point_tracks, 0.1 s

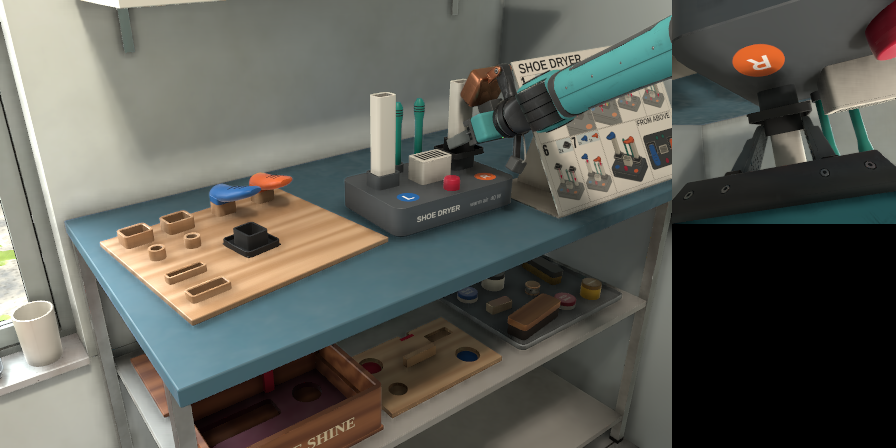R 253 -164 1194, -42 16 89, -86 23 -45, 49. Camera 471, -3 -91 -41
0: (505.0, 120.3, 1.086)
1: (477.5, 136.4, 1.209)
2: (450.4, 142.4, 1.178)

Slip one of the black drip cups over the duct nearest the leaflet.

0: (504.8, 121.9, 1.088)
1: (475.5, 138.3, 1.208)
2: (452.3, 143.5, 1.182)
